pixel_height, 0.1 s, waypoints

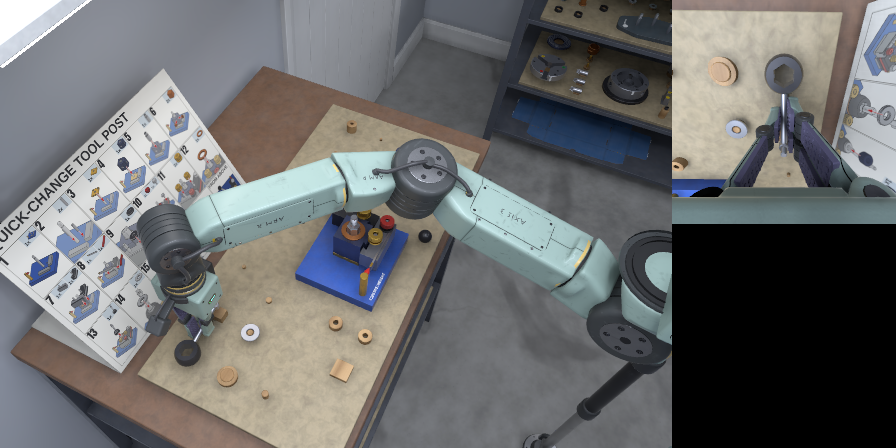R -208 859 430, 0 100 0, -90 0 43, 7. Base. Camera 906, 1 80 60, 100 -1 0

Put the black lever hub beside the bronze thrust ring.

R221296091500458500493 B501500500
